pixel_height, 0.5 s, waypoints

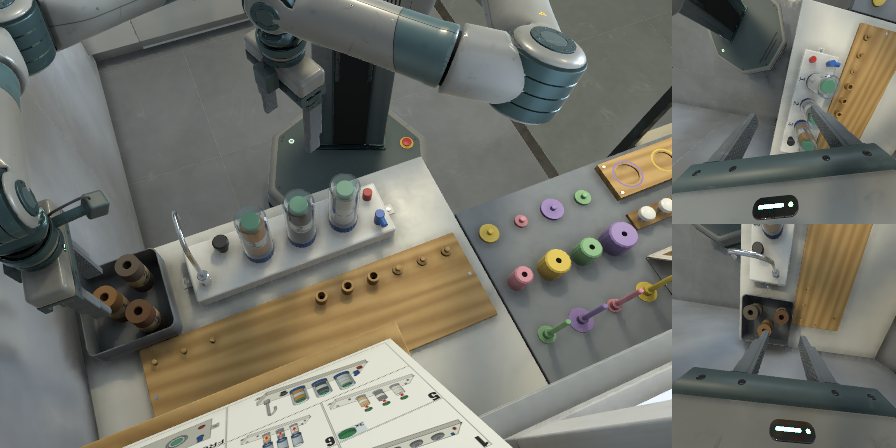R -346 722 231, 0 100 -1, 38 -1 -93, 56. L -68 708 524, 0 100 -1, 67 -1 -74, 100. Base. Camera 964, 1 90 43, 100 -1 0

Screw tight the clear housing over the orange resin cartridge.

R094290241 L290122256501500500500 B500500500
